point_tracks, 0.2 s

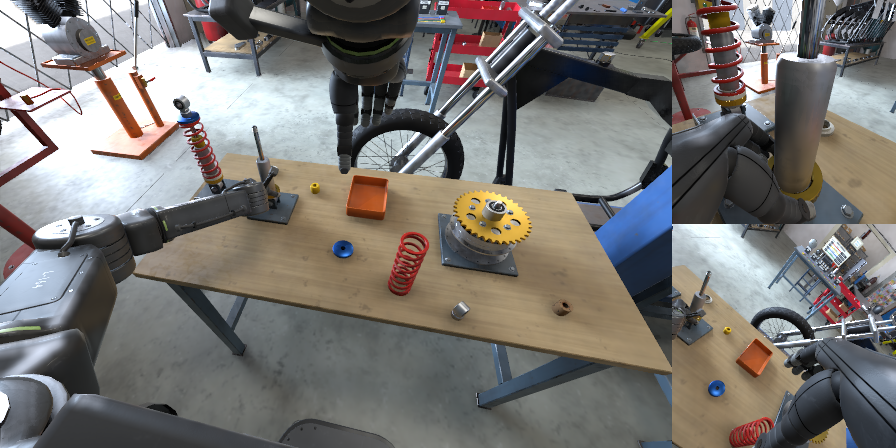R 19 -99 310, 0 66 75, 20 -73 65, 81, tips 13 -10 103, 18 89 104, 3 90 105, -11 90 102, -24 88 86. L -202 -100 806, 37 5 93, 83 42 -36, 35, tips 14 -7 105, 12 -72 108, 5 -38 53, -9 -36 47, -18 -35 43. Base. Camera 615, 0 -66 -75
0: (357.7, 5.8, 0.220)
1: (343.5, 163.2, 0.277)
2: (357.4, 116.7, 0.343)
3: (0.013, -0.010, 0.103)
4: (0.018, 0.089, 0.104)
5: (0.003, 0.090, 0.105)
6: (-0.011, 0.090, 0.102)
7: (-0.024, 0.088, 0.086)
10: (239.7, 182.0, 0.695)
11: (274.6, 193.3, 0.796)
12: (261.0, 186.4, 0.816)
13: (0.014, -0.007, 0.105)
14: (0.012, -0.072, 0.108)
15: (0.005, -0.038, 0.053)
16: (-0.009, -0.036, 0.047)
17: (-0.018, -0.035, 0.043)
base: (0.000, 0.000, 0.000)

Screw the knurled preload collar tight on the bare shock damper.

0: (357.3, 5.6, 0.220)
1: (343.2, 163.1, 0.277)
2: (357.1, 116.7, 0.343)
10: (236.4, 180.0, 0.700)
11: (271.6, 192.8, 0.798)
12: (263.0, 186.9, 0.815)
13: (0.012, -0.027, 0.102)
14: (0.014, -0.064, 0.108)
16: (-0.009, -0.036, 0.046)
